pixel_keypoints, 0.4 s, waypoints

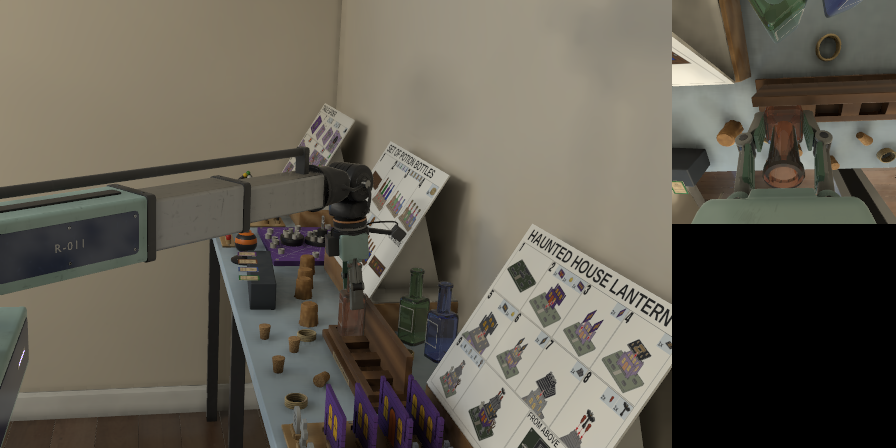R 33 140 1614, 5 96 27, 21 26 -94, 45. Base. Camera 1429, 5 -97 -25

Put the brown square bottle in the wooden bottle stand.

R514519500511598504521619496 B500500500
